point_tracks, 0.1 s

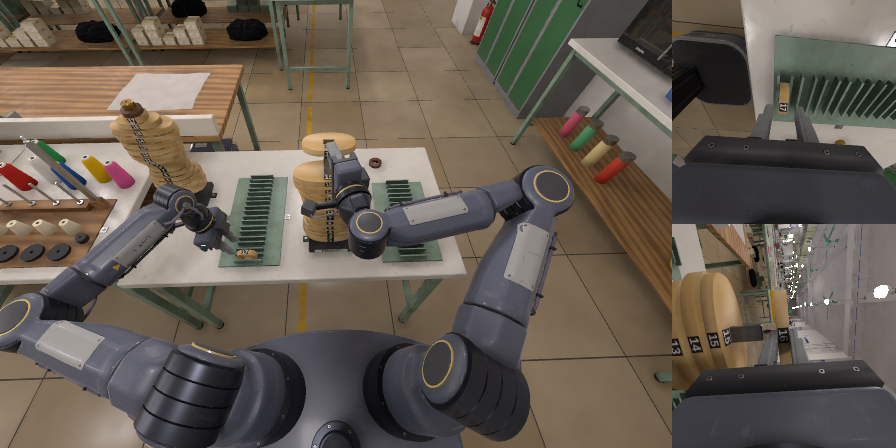R -9 -157 577, -29 -79 55, 0 -57 -82, 16. L -312 63 788, 26 52 81, -3 -84 55, 31. Base. Camera 789, 0 -56 -83
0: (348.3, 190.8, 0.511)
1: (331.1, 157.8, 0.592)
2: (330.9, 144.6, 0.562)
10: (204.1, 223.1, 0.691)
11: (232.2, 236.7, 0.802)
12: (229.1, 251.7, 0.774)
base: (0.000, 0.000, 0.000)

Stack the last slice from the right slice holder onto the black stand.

0: (347.1, 191.7, 0.512)
1: (330.0, 155.3, 0.585)
2: (329.9, 148.0, 0.568)
10: (205.5, 224.3, 0.696)
11: (233.0, 238.1, 0.807)
12: (229.8, 253.0, 0.779)
